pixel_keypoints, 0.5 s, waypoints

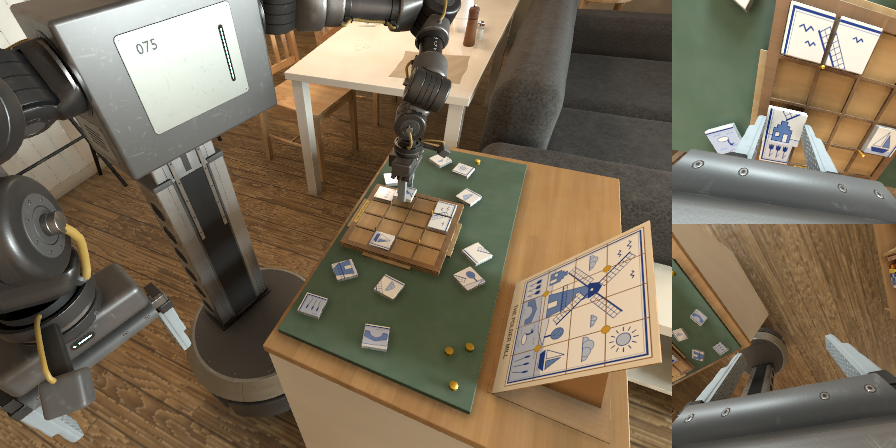R -212 159 390, 7 71 70, -66 56 -50, 110. L 186 -90 1022, 7 72 69, -44 65 -63, 49. Base. Camera 724, -7 -71 -70

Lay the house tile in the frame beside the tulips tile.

R227634500 L570397506564462509571443502 B500500500
